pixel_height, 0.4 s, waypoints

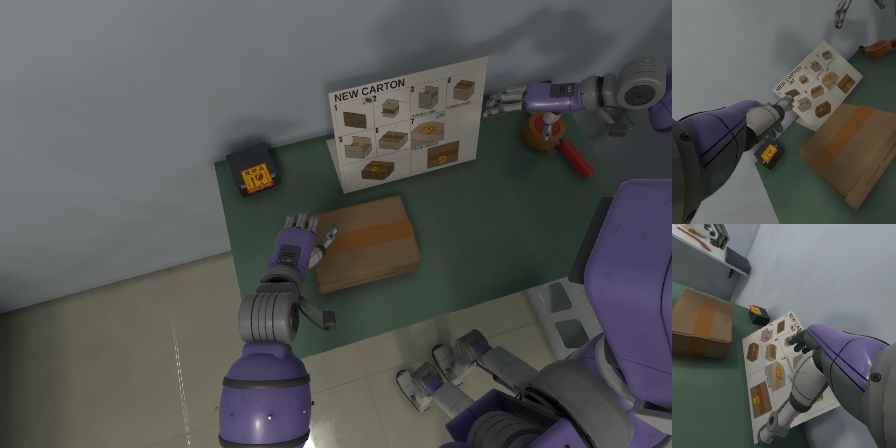R 395 685 488, -20 98 6, -93 -21 30, 96, tips 15 -26 115, 20 120 116, 4 112 117, -13 116 114. L -56 686 197, 3 98 21, -13 21 -97, 0, tips 64 -96 80, 23 -81 105, 5 -84 111, -13 -78 106. Base. Camera 987, 0 94 35, 100 0 0

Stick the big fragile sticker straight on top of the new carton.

R513126302500500500477t501514508i495486507m502432461r503425455 L305253301t501501500i500499500m500500500r499501499 B500500500
